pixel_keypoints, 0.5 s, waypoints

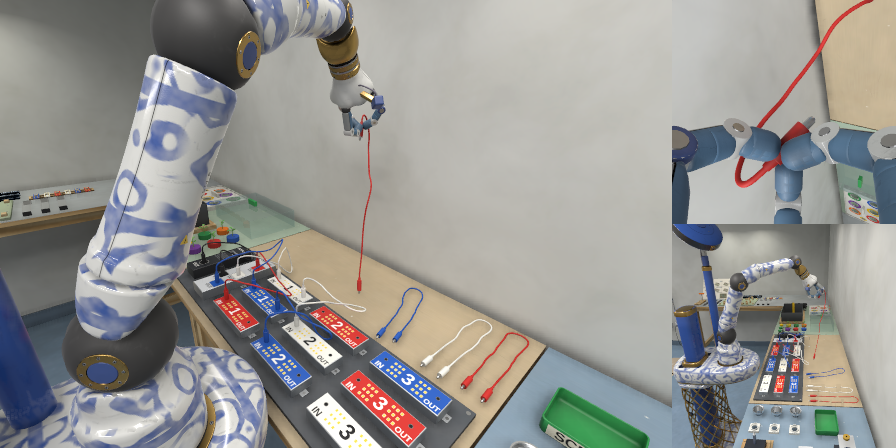R 59 -221 757, 27 53 80, -96 23 17, 5, tips 0 -11 133, 6 4 127, -10 9 133. Base. Camera 538, 1 -93 -37

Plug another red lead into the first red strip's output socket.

R482296544500359539494361537t500504497i503502503m503493496
